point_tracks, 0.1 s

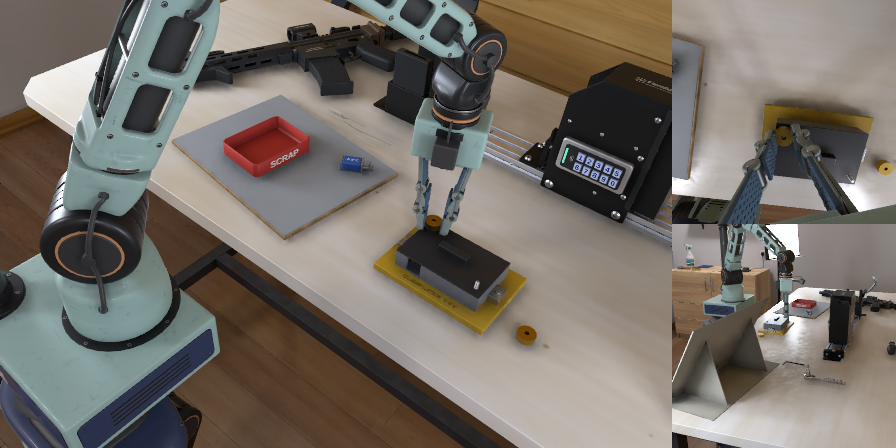R 149 -10 947, -4 73 68, 95 24 -20, 24. Base. Camera 697, 4 -73 -68
0: (446.7, 151.7, 0.865)
1: (419.5, 212.6, 0.951)
2: (447.9, 219.6, 0.942)
base: (0.000, 0.000, 0.000)

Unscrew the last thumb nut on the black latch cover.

0: (447.6, 151.4, 0.864)
1: (427.4, 215.4, 0.946)
2: (441.3, 216.1, 0.946)
